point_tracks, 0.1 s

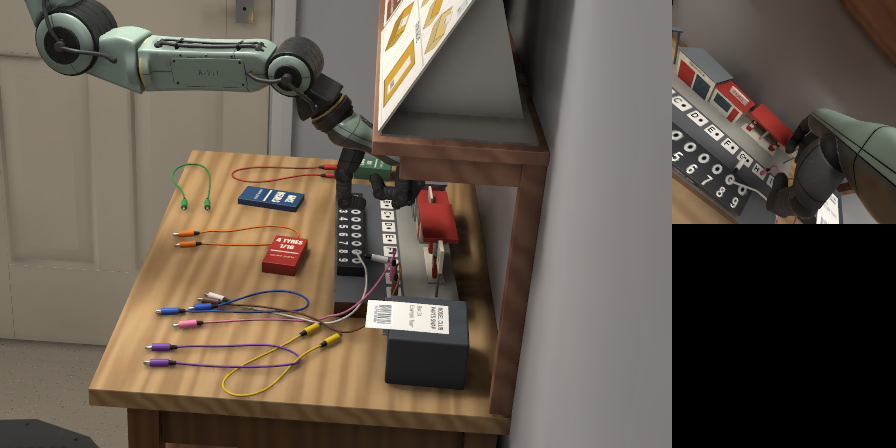R 66 -19 1709, 1 94 34, 100 -3 5, 22, tips 22 28 128, 22 84 130, 8 53 89, -13 48 80. Camera 866, 5 -90 -44
0: (378.3, 134.2, 1.668)
1: (364.3, 210.7, 1.708)
2: (391.5, 209.9, 1.710)
3: (0.022, 0.028, 0.128)
4: (0.022, 0.084, 0.130)
5: (0.008, 0.053, 0.089)
6: (-0.013, 0.048, 0.080)

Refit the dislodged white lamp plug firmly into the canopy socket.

0: (379.5, 134.4, 1.671)
1: (360.9, 206.4, 1.724)
2: (387.9, 209.5, 1.718)
4: (0.023, 0.085, 0.130)
5: (0.007, 0.053, 0.090)
6: (-0.013, 0.048, 0.079)
